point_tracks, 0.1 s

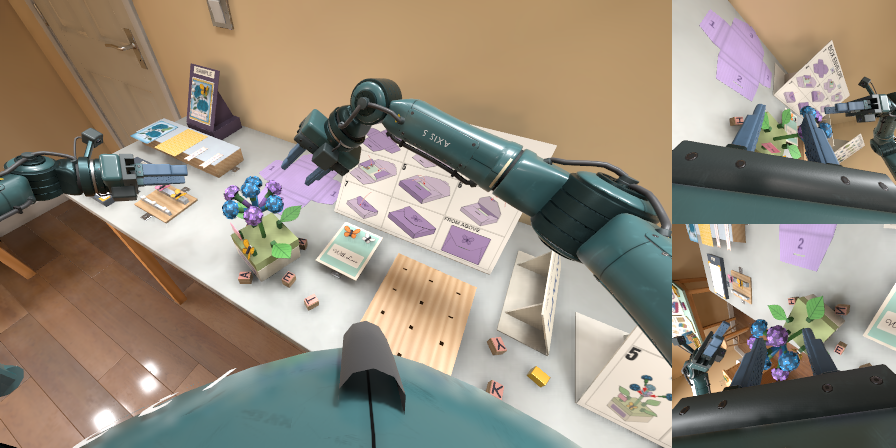R -73 -105 563, -64 37 67, 75 48 45, 46. L -322 -101 585, 82 -12 56, 54 -15 -83, 46. Base. Head 5 48. Camera 573, 0 -67 -74
0: (337.1, 135.1, 0.482)
1: (284.1, 160.4, 0.548)
2: (311.3, 179.3, 0.578)
10: (104.0, 175.5, 0.518)
11: (179.7, 168.8, 0.558)
12: (177.0, 178.4, 0.613)
base: (0.000, 0.000, 0.000)
head: (0.087, 0.830)

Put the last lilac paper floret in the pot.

0: (362.2, 141.1, 0.480)
1: (307.8, 162.8, 0.553)
2: (333.2, 183.0, 0.580)
10: (104.1, 175.4, 0.518)
11: (179.8, 168.8, 0.558)
12: (177.1, 178.4, 0.612)
